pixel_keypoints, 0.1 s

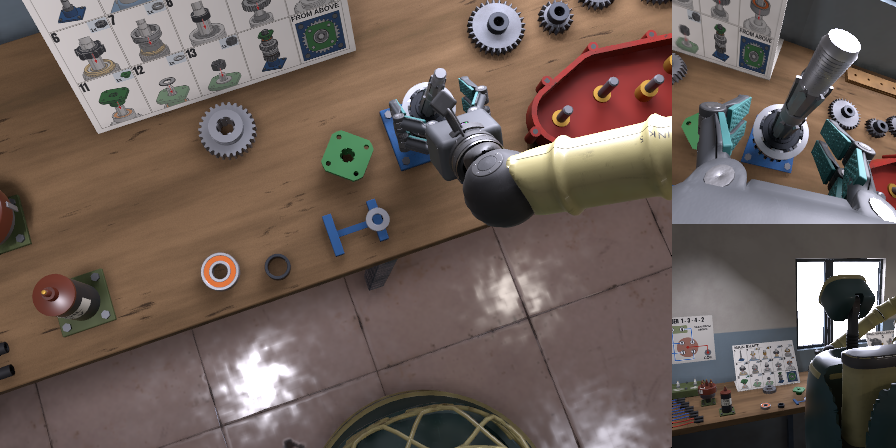R 132 -160 996, -23 -52 82, 94 -32 6, 89. Base. Camera 1822, 0 -20 -98

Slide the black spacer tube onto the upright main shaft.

R632415472561372475636334475 B500500500
